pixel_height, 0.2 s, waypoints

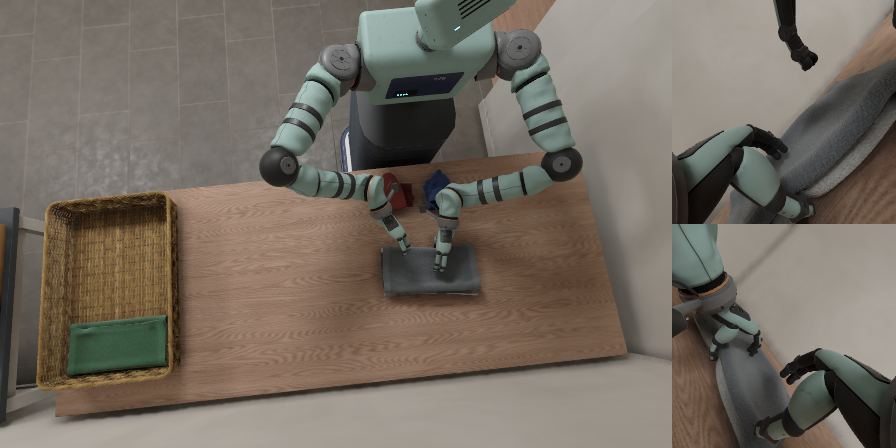R 177 1097 162, 22 90 -38, 45 -44 -77, 59, tips 13 4 105, 18 75 105, 3 75 105. L 301 1155 116, -5 87 -49, 8 50 86, 63, tips 12 -1 104, 18 -77 105, 3 -77 105. Base. Camera 1186, -1 98 20, 100 1 0

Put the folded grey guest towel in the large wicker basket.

R398242089500500500501t500500500i500500500m500500500 L435258032498500501499t500498500i500500500m500501500 B500500500
